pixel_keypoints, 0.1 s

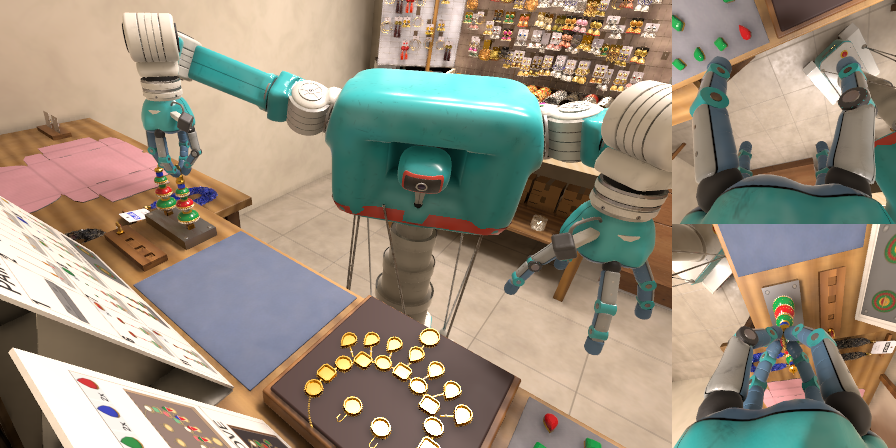R -286 -101 687, -3 85 52, -99 -8 7, 11, tips 0 -12 123, 10 0 123, 0 13 124, -11 0 124. L 291 90 460, -3 85 53, -97 -16 20, 126, tips 0 73 123, 73 0 123, 0 -73 123, -73 0 123. Base. Camera 431, 3 -85 -53

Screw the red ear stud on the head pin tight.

R329315500354416500332415500t500492499i508500499m500507499r493500499 L779482500 B500500500
